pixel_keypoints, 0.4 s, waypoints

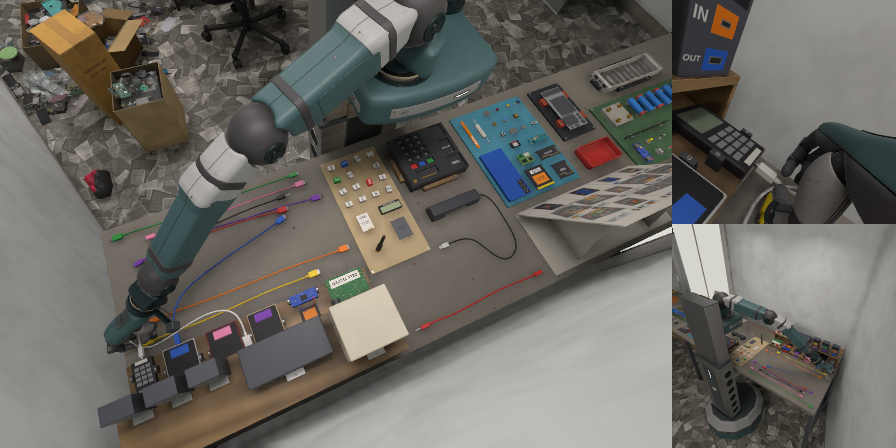R -457 279 801, -6 61 79, -89 33 -32, 5, tips 17 33 106, 18 61 108, 6 43 73. Base. Camera 1690, 3 -38 -93

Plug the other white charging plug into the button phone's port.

R283647503310674501301679504t500504500i501491500m500500501 B500500500
